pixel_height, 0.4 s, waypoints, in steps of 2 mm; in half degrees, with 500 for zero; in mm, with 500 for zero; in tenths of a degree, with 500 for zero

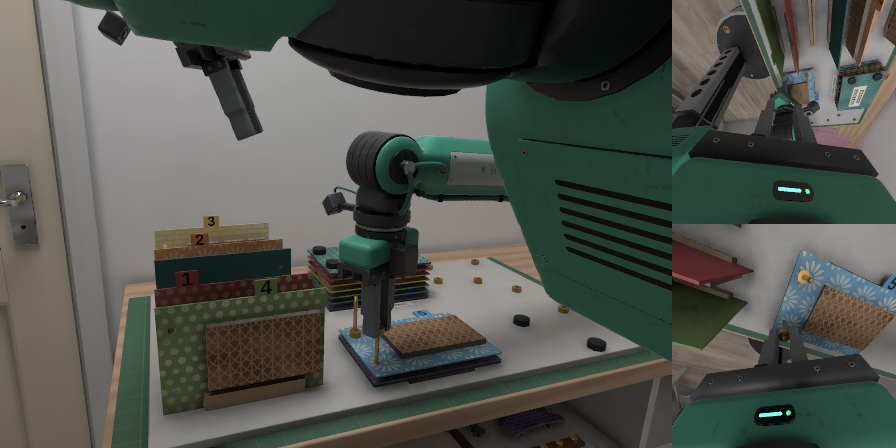R 59 284 566, 0 100 -1, 64 1 77, 16. L -99 36 551, 37 93 -2, 7 -1 100, 28. Base. Camera 1211, 1 26 97, 100 -2 0

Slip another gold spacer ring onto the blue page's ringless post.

R375349445500500500496 L246125588 B500500500
